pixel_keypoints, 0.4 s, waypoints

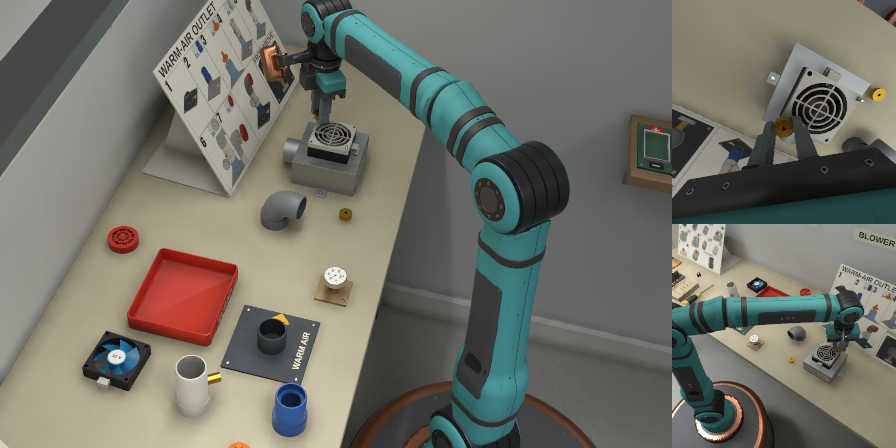R -32 -224 1918, -8 70 71, 42 67 -61, 25. Camera 1326, 8 -70 -71

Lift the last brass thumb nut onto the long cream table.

R487258499479330492489332506
